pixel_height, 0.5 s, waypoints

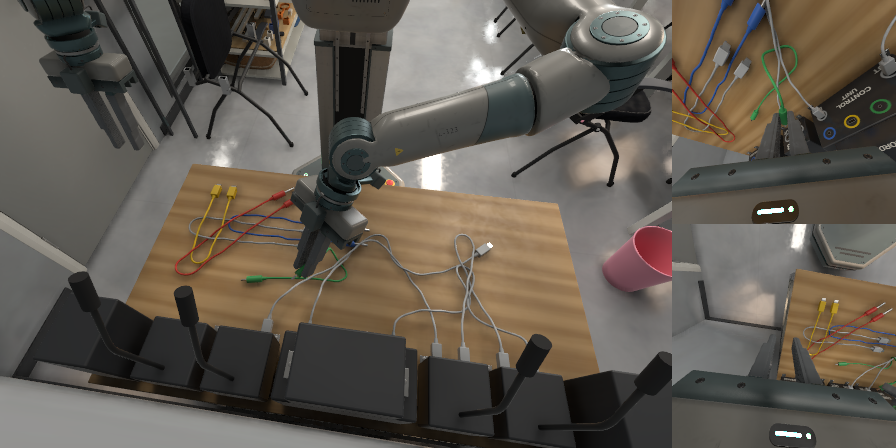R -421 489 496, -2 99 -17, 99 0 -13, 30. L -60 582 264, -33 90 -30, 67 0 -74, 13. Base. Camera 693, 0 85 52, 100 0 0

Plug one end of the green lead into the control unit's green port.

R126140204500500500500 L361290126498432500487 B500500500
